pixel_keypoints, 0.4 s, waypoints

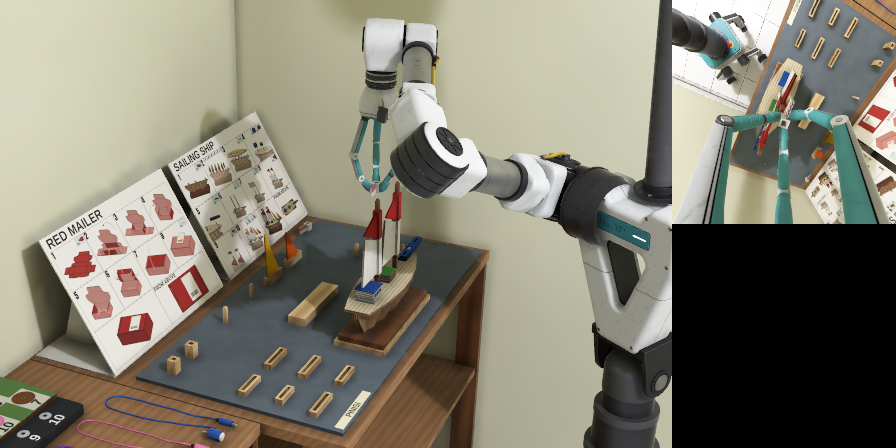R 80 -76 2075, -3 92 40, -88 -21 43, 12, tips 0 -11 199, 12 6 199, -12 6 199. Base. Camera 1118, 1 -91 -41

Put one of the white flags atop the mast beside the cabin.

R544363497545450499537447497t500505499i490495496m508496497 B500500500
